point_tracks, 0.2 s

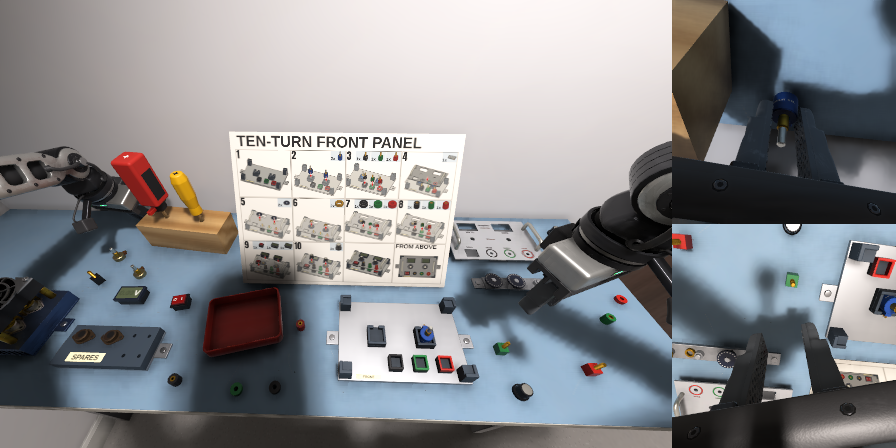R 295 110 368, -1 70 72, -95 22 -23, 31. L -481 -18 647, 6 40 91, -98 -12 12, 20. Base. Head 0 46. Camera 477, 0 -70 -72
0: (604.3, 246.8, 0.281)
1: (553.2, 294.2, 0.373)
2: (526.3, 304.3, 0.362)
10: (102.8, 191.2, 0.538)
11: (138.1, 214.8, 0.650)
12: (152.3, 216.7, 0.645)
base: (0.000, 0.000, 0.000)
head: (0.002, 0.798)

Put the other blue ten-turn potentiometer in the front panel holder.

0: (610.8, 248.5, 0.287)
1: (560.4, 295.5, 0.378)
2: (534.0, 305.6, 0.367)
10: (102.9, 191.3, 0.538)
11: (141.7, 215.3, 0.649)
12: (148.7, 216.2, 0.646)
